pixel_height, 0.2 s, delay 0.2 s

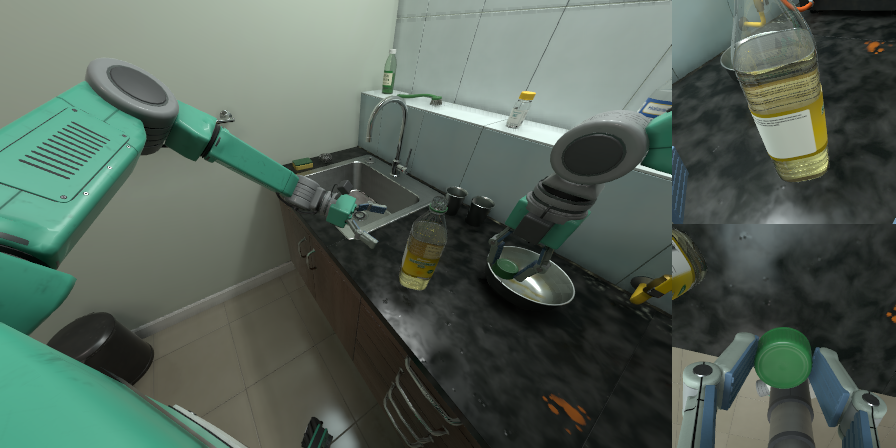R 312 319 263, 0 100 0, 57 0 -82, 36. L 113 366 424, 92 26 -30, -31 0 -95, 116. Base. Camera 539, 0 65 76, 100 0 0

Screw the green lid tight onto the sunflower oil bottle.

R482206303499436499490 L381226172
